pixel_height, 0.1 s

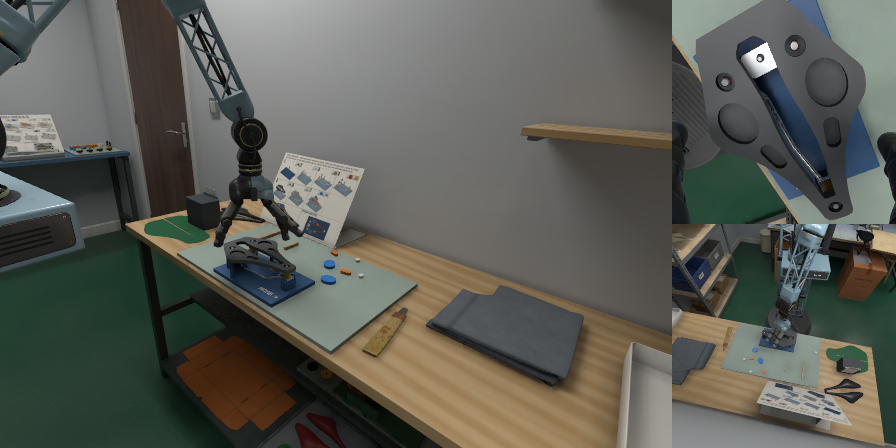R -212 382 876, 0 100 -1, 94 1 34, 152, tips 0 -92 176, 30 125 157, 0 90 178, -30 123 158. Base. Camera 514, 1 36 93, 100 -4 0

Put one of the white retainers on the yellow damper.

R263236132501499501492t500508500i500500500m500492500r500501498 B500500500
